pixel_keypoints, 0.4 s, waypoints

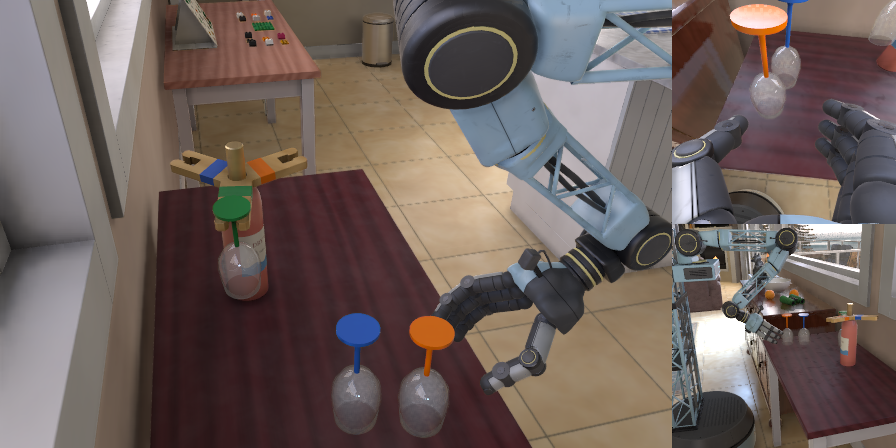R 200 182 842, -78 62 11, -29 -52 80, 97, tips 0 -62 176, 30 59 178, 0 59 178, -30 59 178. Camera 695, 0 -84 -54

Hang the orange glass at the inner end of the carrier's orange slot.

R703634470655756471617671470t500500500i500500500m500500500r500500500
